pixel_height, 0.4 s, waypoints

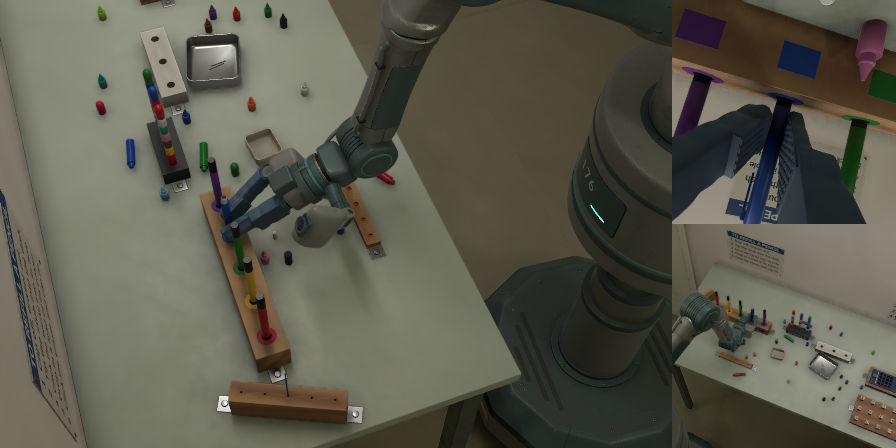R -172 1142 750, -84 44 -30, 34 0 -94, 12. Base. Camera 1217, -1 83 55, 100 1 0

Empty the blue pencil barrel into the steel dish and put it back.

R229225083500500500488 B500500500
